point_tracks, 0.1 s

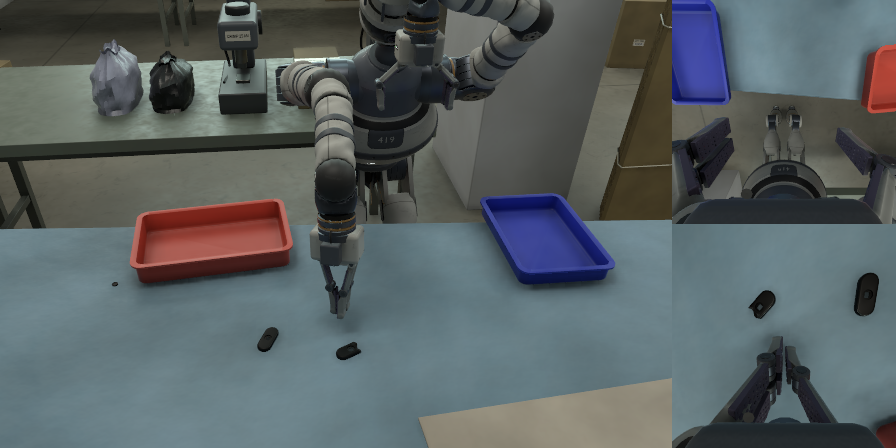R 5 142 986, 3 92 39, -96 -9 27, 3. L 155 -231 1105, 0 82 57, -99 6 -9, 120. Camera 722, 0 -82 -57
0: (336.3, 241.7, 0.939)
1: (344.2, 304.0, 0.982)
2: (331.9, 302.4, 0.989)
10: (418.2, 45.8, 1.037)
11: (378.1, 107.9, 1.099)
12: (447.4, 105.0, 1.112)

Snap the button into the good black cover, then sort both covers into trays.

0: (335.5, 244.1, 0.933)
1: (346.7, 307.2, 0.974)
2: (331.7, 307.0, 0.978)
